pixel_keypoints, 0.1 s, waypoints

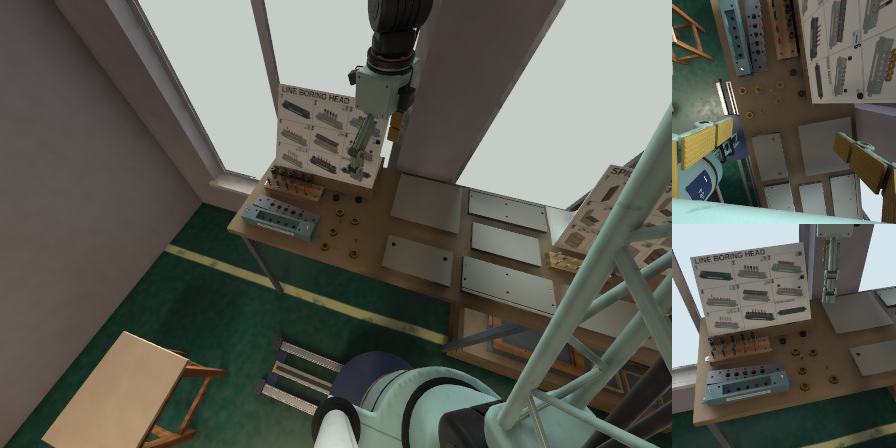R 110 -183 673, 2 54 84, 60 -68 42, 176. Base. Camera 781, 0 -55 -84

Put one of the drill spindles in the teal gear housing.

R526337503503431492538367512 B500499500
